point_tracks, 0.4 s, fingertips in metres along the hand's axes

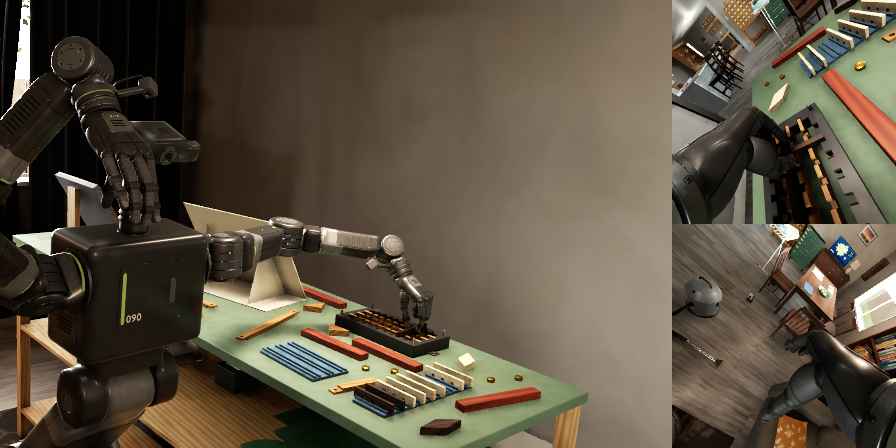R -300 -24 1106, -7 98 19, 73 18 -66, 96, tips 15 -12 123, 21 106 124, 4 106 125, -13 107 122, -28 104 102. L 212 279 2093, -2 99 14, -73 -11 68, 9, tips 15 -30 124, 15 -63 125, 6 -44 74, -10 -40 66, -21 -39 59. Base. Camera 1572, 7 -98 -19
0: (129.4, 123.2, 1.083)
1: (106.1, 199.8, 1.144)
2: (150.5, 213.5, 1.068)
3 thumb: (0.015, -0.012, 0.123)
4 index: (0.021, 0.106, 0.124)
5 middle: (0.004, 0.106, 0.125)
6 ring: (-0.013, 0.107, 0.122)
7 little: (-0.028, 0.104, 0.102)
10: (414.0, 282.1, 2.076)
11: (408.3, 323.9, 2.103)
12: (416.6, 326.0, 2.083)
13 thumb: (0.015, -0.030, 0.124)
14 index: (0.015, -0.063, 0.125)
15 middle: (0.006, -0.044, 0.074)
16 ring: (-0.010, -0.040, 0.066)
17 little: (-0.021, -0.039, 0.059)
base: (0.000, 0.000, 0.000)

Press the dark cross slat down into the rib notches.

0: (129.3, 123.2, 1.083)
1: (105.9, 199.8, 1.144)
2: (150.3, 213.5, 1.068)
10: (414.8, 275.9, 2.072)
11: (410.7, 318.5, 2.095)
12: (419.1, 320.1, 2.075)
14 index: (0.015, -0.064, 0.125)
base: (0.000, 0.000, -0.001)
